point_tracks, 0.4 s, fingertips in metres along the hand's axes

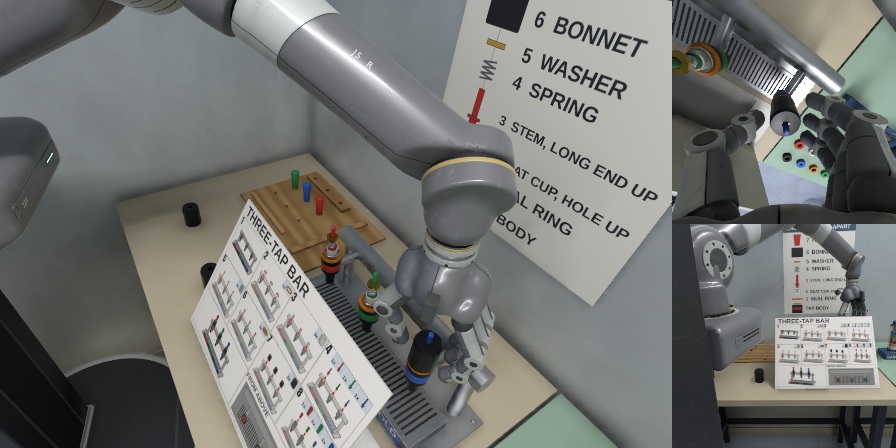R 130 169 566, 0 78 62, 89 28 -35, 52, tips 0 -39 176, 30 36 178, 0 37 178, -30 36 178. Camera 703, 6 -76 -65
0: (439.9, 283.4, 0.492)
1: (401.9, 331.6, 0.579)
2: (451.3, 351.1, 0.554)
3 thumb: (0.000, -0.039, 0.176)
4 index: (0.030, 0.036, 0.178)
5 middle: (0.000, 0.037, 0.178)
6 ring: (-0.030, 0.036, 0.178)

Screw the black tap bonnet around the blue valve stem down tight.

0: (439.6, 283.0, 0.492)
1: (406.0, 332.8, 0.578)
2: (446.2, 348.8, 0.557)
3 thumb: (0.000, -0.030, 0.176)
4 index: (0.030, 0.028, 0.178)
5 middle: (0.000, 0.028, 0.178)
6 ring: (-0.030, 0.027, 0.178)
